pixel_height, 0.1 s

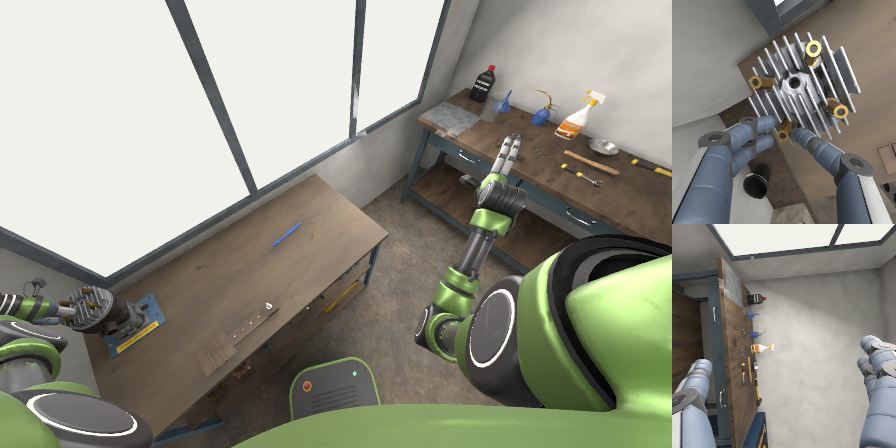R 488 493 562, 46 0 89, 0 -100 0, 126, tips 0 -87 139, 12 86 140, -12 85 140. L -823 753 180, -20 98 7, 97 18 17, 20, tips 0 19 145, 12 -18 147, -12 -19 147. Base. Camera 1029, 0 82 57, 100 0 0

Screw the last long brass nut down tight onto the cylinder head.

R495164536500500500499t500500500i500501499m500500499 L063316274508434488501t500501500i500500500m500500500 B500500500
